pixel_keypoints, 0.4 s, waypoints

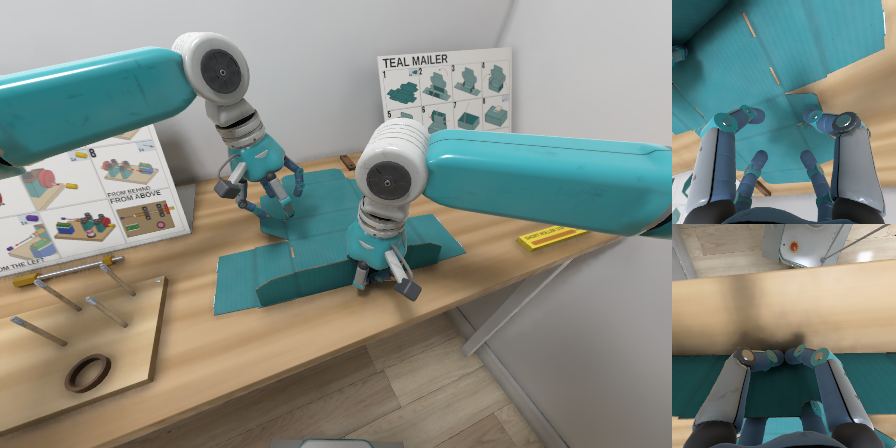R 52 84 399, -4 69 73, -87 -38 31, 2, tips 0 -10 120, 11 0 121, 0 5 125, -5 0 125. L -102 -40 434, 20 65 74, -79 55 -27, 59, tips 0 36 123, 36 0 123, 0 -36 123, -37 0 123. Base. Head 1 43. Camera 1170, 0 -73 -68

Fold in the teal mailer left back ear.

R540514535534587527525580523t500505497i489500494m500479487r521500487 L397388496415496488447450519t500500500i500500500m500500500r500500500 B500500500 E500500
